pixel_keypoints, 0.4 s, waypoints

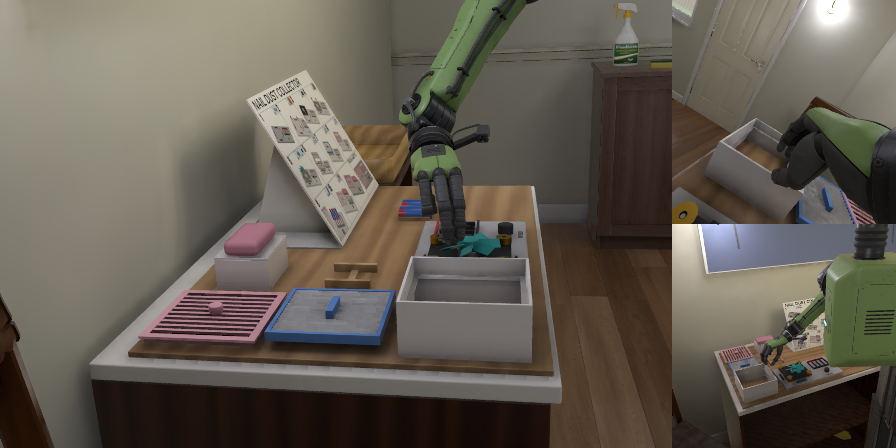R 160 12 1072, 10 98 -15, -14 -13 -98, 26, tips 15 26 124, 23 67 125, 6 67 125, -10 40 66. Base. Camera 1238, -6 -95 -30

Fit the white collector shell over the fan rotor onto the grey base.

R634430499632559508631557504t500500500i500499500m500500500r500500499 B500500500
